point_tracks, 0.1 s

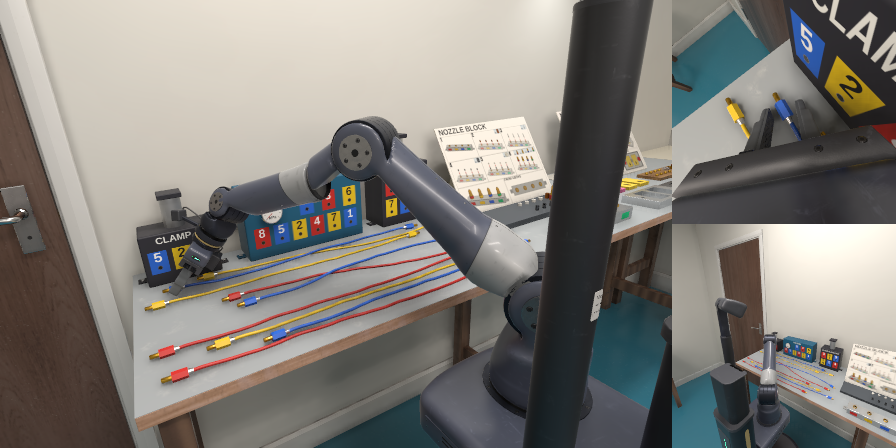R -354 137 851, -58 79 20, -10 -32 94, 32. Base. Camera 398, -7 -94 -33
0: (204.5, 242.3, 0.827)
1: (173.9, 289.5, 0.826)
2: (180.6, 278.5, 0.876)
base: (0.000, 0.000, 0.000)

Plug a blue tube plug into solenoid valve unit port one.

0: (204.6, 242.4, 0.827)
1: (175.9, 286.1, 0.841)
2: (178.6, 281.9, 0.861)
